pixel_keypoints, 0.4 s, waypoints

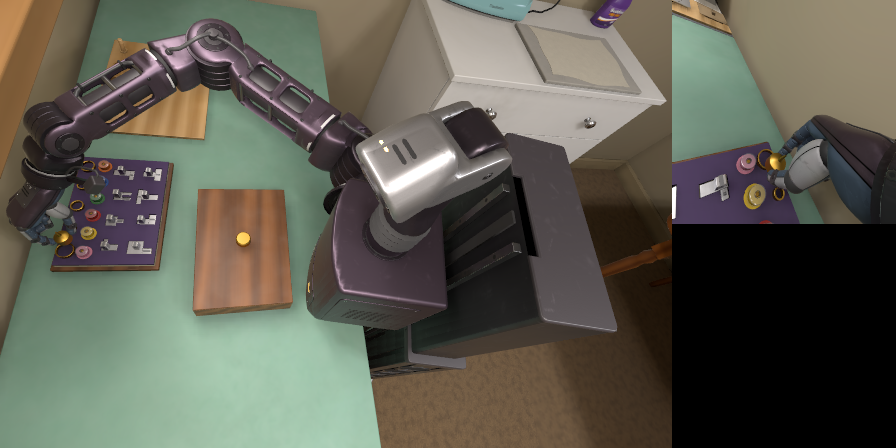R -483 19 590, -13 53 84, -69 56 -46, 10, tips 13 23 105, 13 54 106, 6 37 57, -8 35 50, -18 34 45. Base. Camera 1490, 23 -44 -87

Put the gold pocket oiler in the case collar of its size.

R178471501229525496217536504t501506499i501494499m500500500r500499501l500500500 B500500500
